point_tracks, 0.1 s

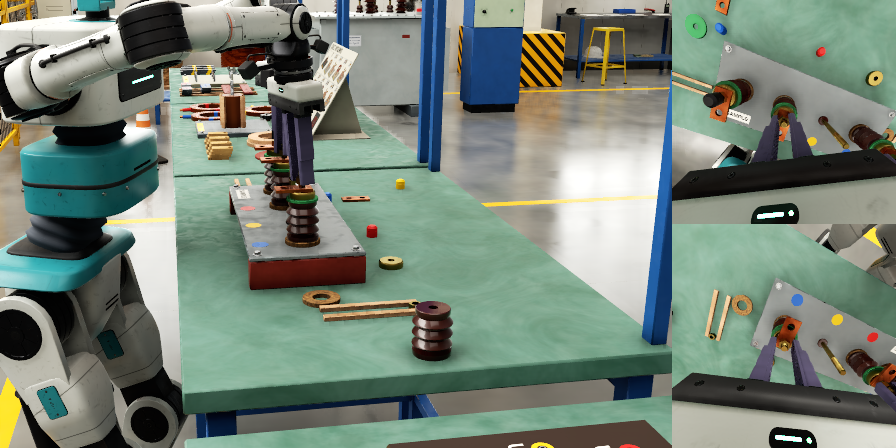R -58 -84 1519, 7 94 32, -45 -25 85, 28. L -102 -151 1746, -1 96 29, 64 22 -74, 18. Base. Camera 532, 0 -96 -28
0: (295.0, 105.6, 1.480)
1: (307.1, 177.3, 1.498)
2: (295.4, 171.5, 1.539)
10: (282.8, 86.2, 1.711)
11: (289.3, 148.4, 1.732)
12: (277.8, 145.4, 1.760)
base: (0.000, 0.000, 0.000)

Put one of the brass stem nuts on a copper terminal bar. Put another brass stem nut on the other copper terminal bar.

0: (300.5, 105.1, 1.484)
1: (307.0, 177.4, 1.499)
2: (295.3, 171.4, 1.540)
10: (282.6, 86.7, 1.712)
11: (284.1, 148.3, 1.737)
12: (282.7, 146.3, 1.756)
